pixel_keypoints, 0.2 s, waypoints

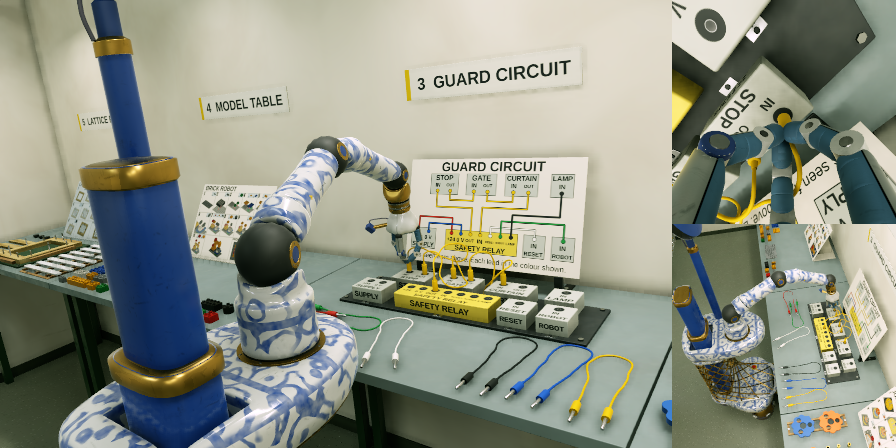R 204 97 1581, 19 91 38, 40 -42 81, 1, tips 0 -8 145, 8 3 145, -8 2 144. Base. Camera 1322, -12 -96 -24

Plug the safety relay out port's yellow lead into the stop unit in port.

R564498503569557504571553500t500506497i489496494m511496494 B500500500
